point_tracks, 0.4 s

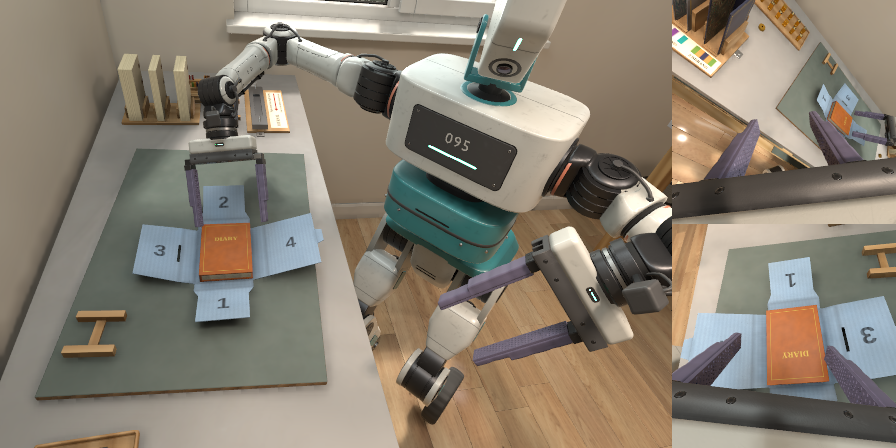R -219 -11 890, 8 99 11, -100 8 6, 128. L 168 134 547, -76 44 49, -54 -84 -8, 76. Base. Camera 1504, 11 -73 -67
0: (224.0, 159.9, 0.877)
1: (265.1, 214.8, 0.885)
2: (195.9, 220.3, 0.894)
10: (559.9, 293.7, 0.488)
11: (446.1, 295.9, 0.543)
12: (484.3, 357.2, 0.551)
base: (0.000, 0.000, 0.000)

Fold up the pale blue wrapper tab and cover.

0: (232.0, 156.8, 0.885)
1: (272.5, 208.7, 0.865)
2: (211.4, 218.5, 0.913)
10: (491.1, 278.5, 0.561)
11: (414.1, 288.5, 0.641)
12: (421.7, 304.4, 0.642)
